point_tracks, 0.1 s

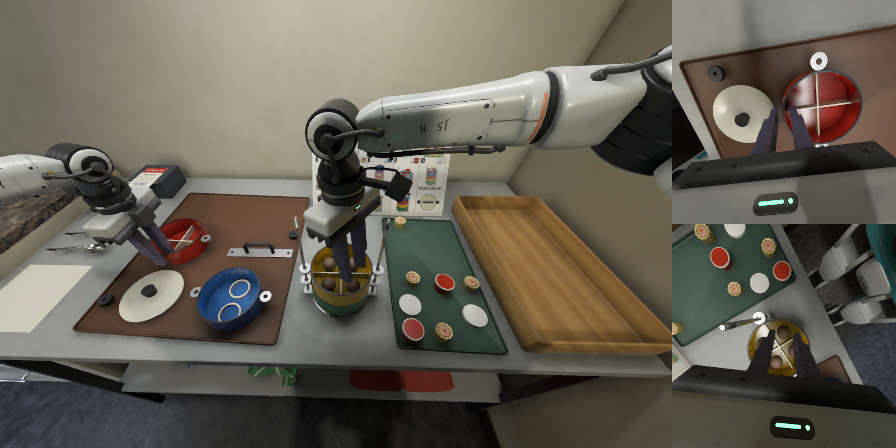R 33 85 435, 13 78 62, -65 53 -53, 32. L -435 80 565, 0 71 71, 6 -70 71, 22. Base. Head 0 45. Camera 504, 0 -71 -71
0: (345.7, 218.2, 0.361)
1: (360.0, 258.6, 0.449)
2: (343.4, 275.9, 0.421)
10: (132.2, 220.4, 0.480)
11: (167.6, 248.0, 0.580)
12: (157.5, 261.4, 0.550)
base: (0.000, 0.000, 0.000)
head: (-0.001, 0.786)

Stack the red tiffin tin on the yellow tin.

0: (345.6, 218.3, 0.361)
1: (362.2, 256.5, 0.453)
2: (340.9, 278.7, 0.417)
10: (132.2, 220.7, 0.481)
11: (165.1, 251.6, 0.572)
12: (160.3, 258.0, 0.558)
